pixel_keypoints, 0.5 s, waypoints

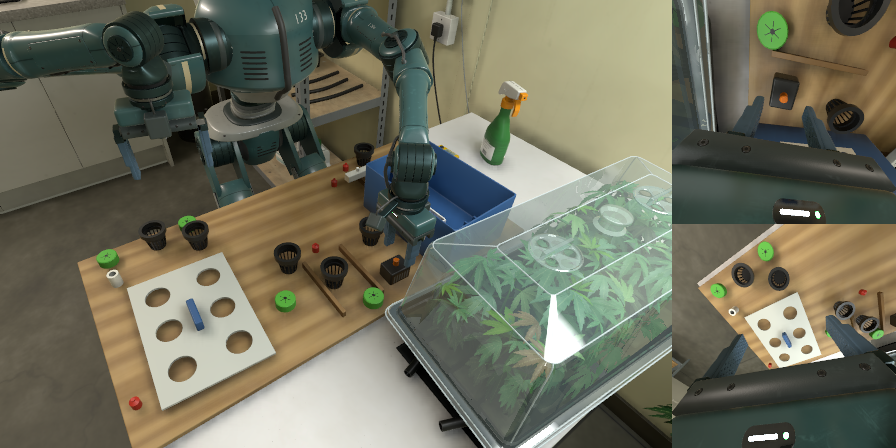R -281 -102 720, -1 73 68, 95 -21 24, 110. L 124 51 818, 0 71 70, -52 -60 61, 54. Base. Camera 681, 1 -73 -68

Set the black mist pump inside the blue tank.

R317313500 L565493526548539522570575524 B500500500
